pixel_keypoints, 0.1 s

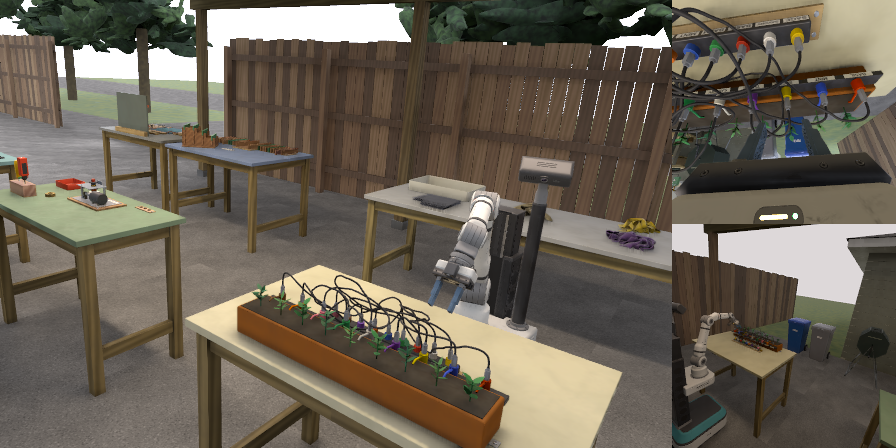R 292 224 1391, -46 84 -27, 77 23 -60, 50. Base. Camera 816, 6 -96 -29

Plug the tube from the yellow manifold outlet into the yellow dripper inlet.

R629546523600594524622605524
